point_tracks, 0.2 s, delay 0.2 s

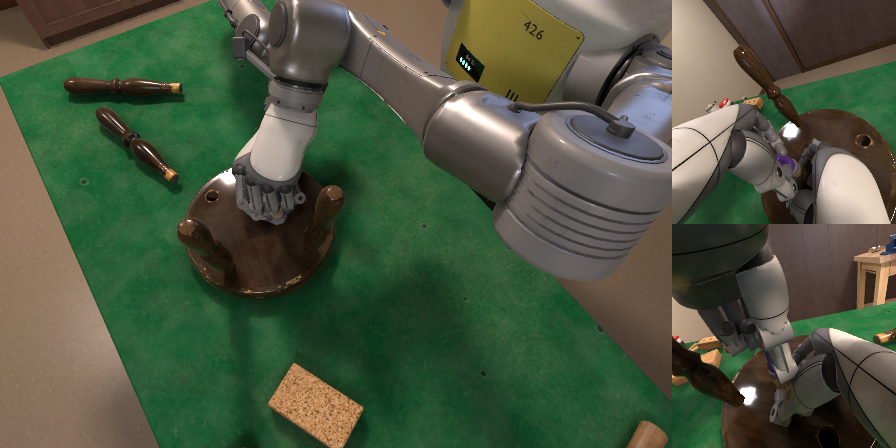R -90 -15 681, 29 92 25, -91 35 -22, 7, tips 17 34 122, 19 67 124, 7 48 68, -11 46 60. L -91 -40 636, -5 47 88, 28 -84 47, 3, tips 17 -36 121, 20 -63 121, 7 -48 76, -11 -44 67. Camera 640, 4 -47 -88
0: (250.9, 138.7, 0.651)
1: (285.1, 210.6, 0.684)
2: (268.9, 216.6, 0.678)
3: (0.017, 0.034, 0.122)
4: (0.019, 0.067, 0.124)
5: (0.007, 0.048, 0.068)
6: (-0.011, 0.046, 0.060)
10: (265.6, 143.2, 0.531)
11: (275.5, 189.0, 0.642)
12: (270.0, 201.8, 0.631)
13: (0.017, -0.036, 0.121)
14: (0.020, -0.063, 0.121)
15: (0.007, -0.048, 0.076)
16: (-0.011, -0.044, 0.067)

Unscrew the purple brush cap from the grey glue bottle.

0: (250.9, 140.2, 0.652)
1: (282.6, 212.8, 0.685)
2: (270.5, 217.1, 0.680)
3: (0.023, 0.066, 0.107)
4: (0.025, 0.036, 0.103)
10: (267.5, 154.5, 0.550)
11: (277.3, 197.1, 0.661)
12: (274.0, 208.4, 0.651)
13: (0.018, -0.042, 0.121)
14: (0.020, -0.059, 0.122)
